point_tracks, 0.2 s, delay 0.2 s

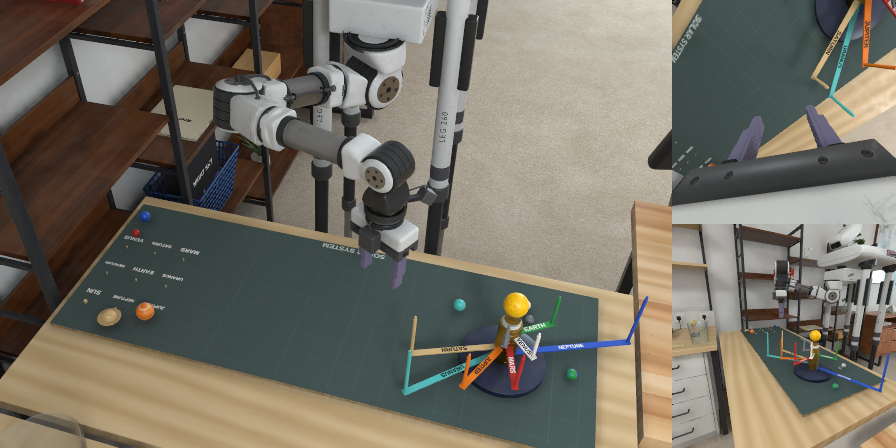R 78 80 1204, 0 75 67, 70 48 -53, 60. Base. Camera 1086, 0 -75 -66
0: (383.6, 217.1, 1.124)
1: (363.6, 257.5, 1.225)
2: (397.2, 281.0, 1.183)
base: (0.000, 0.000, 0.000)

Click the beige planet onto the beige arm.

0: (316.2, 220.0, 1.146)
1: (308.2, 256.6, 1.253)
2: (326.4, 285.8, 1.199)
